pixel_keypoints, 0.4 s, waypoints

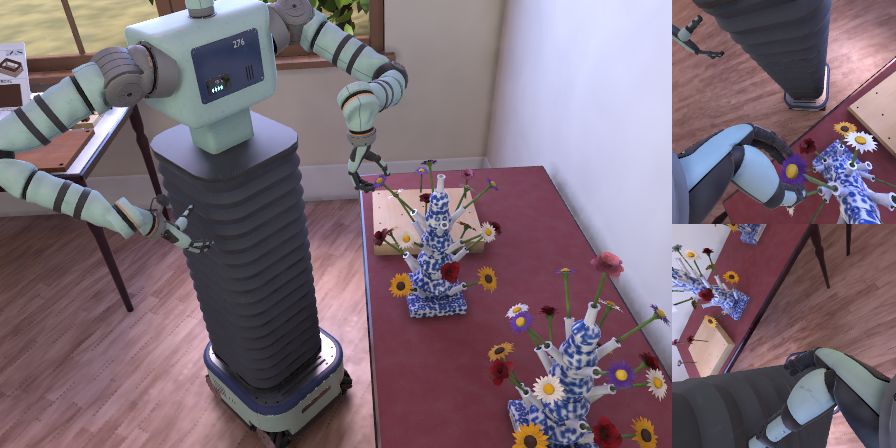R -334 4 1324, 43 -38 82, 43 89 18, 81, tips 13 -10 103, 18 89 104, 3 90 105. L 98 -104 1254, 69 55 47, 71 -62 -32, 36, tips 12 -15 104, 21 -63 105, 5 -63 105. Base. Camera 1781, -6 -80 -60

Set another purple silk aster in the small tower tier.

R332530500t500500500 L516398513555436514543453510t502486498i499507499m500507498 B500500500
